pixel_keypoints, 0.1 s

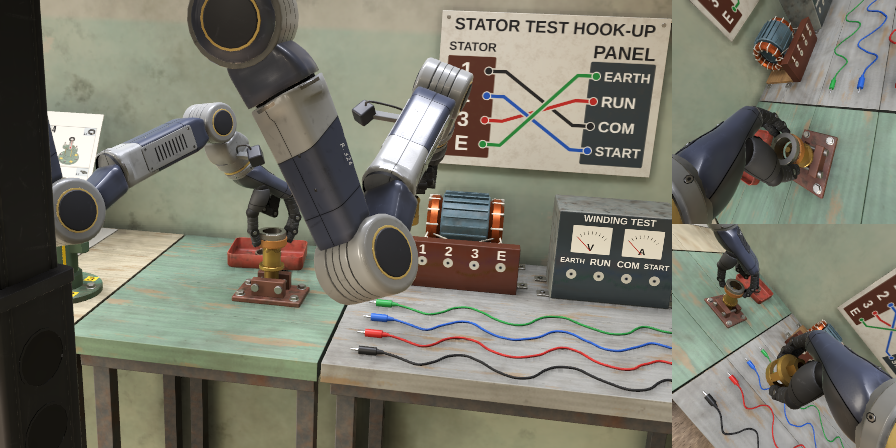R 104 -17 1263, -3 96 29, -15 -29 95, 39, tips 16 19 124, 24 73 125, 6 73 126, -10 43 56, -22 42 51. L -112 22 1443, -3 96 29, -81 15 -57, 46, tips 15 -14 124, 24 -75 125, 6 -74 126, -10 -43 56, -22 -42 51. Base. Camera 548, 3 -96 -28

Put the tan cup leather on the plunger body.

R570367500569487505562476494t503534489i498483496m500484495r500499500l500500500 L437429502423531505448524499t501481497i499509498m501509497r500500500l500500500 B500500500
